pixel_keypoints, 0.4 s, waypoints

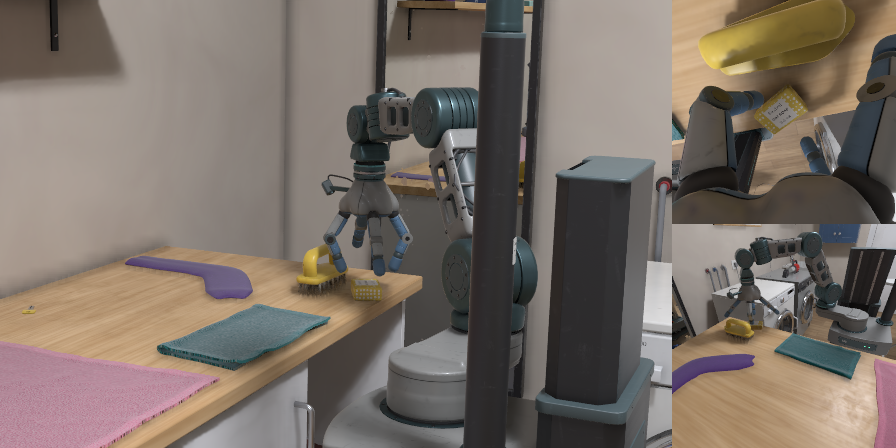R 59 74 2093, -1 98 18, 99 -1 14, 78, tips 0 -48 157, 124 0 138, 0 48 157, -124 0 138. Camera 515, 2 -98 -18

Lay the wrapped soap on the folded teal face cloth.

R532472499504567499556565499t500500500i500500501m500499500r501500500
